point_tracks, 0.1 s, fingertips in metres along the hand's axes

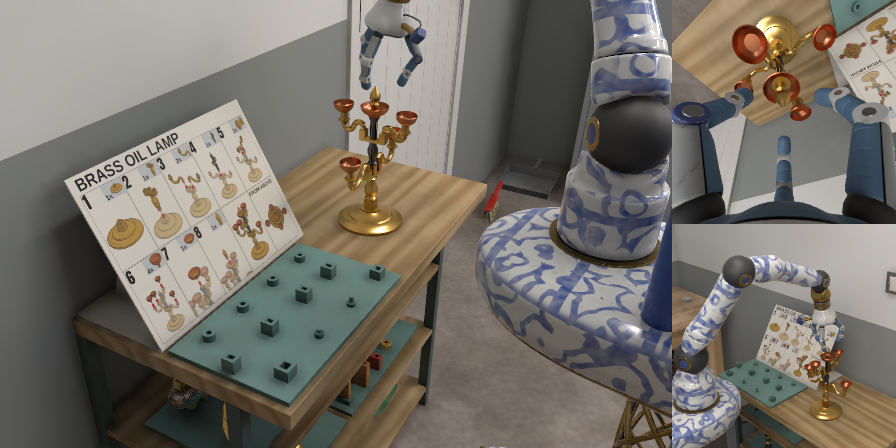R 80 -282 1293, -16 80 58, -99 -15 -7, 73, tips 0 -45 146, 38 22 147, -38 22 147. Base. Camera 712, 1 -87 -49
0: (390.7, 12.6, 1.223)
1: (401.4, 78.5, 1.296)
2: (353.2, 70.5, 1.289)
3 thumb: (0.000, -0.045, 0.146)
4 index: (0.038, 0.022, 0.147)
5 middle: (-0.038, 0.022, 0.147)
base: (0.000, 0.000, 0.000)

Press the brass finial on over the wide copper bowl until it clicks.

0: (391.8, 13.5, 1.196)
1: (397.4, 77.7, 1.282)
2: (348.6, 66.4, 1.269)
3 thumb: (0.000, -0.046, 0.146)
4 index: (0.039, 0.023, 0.147)
5 middle: (-0.039, 0.023, 0.147)
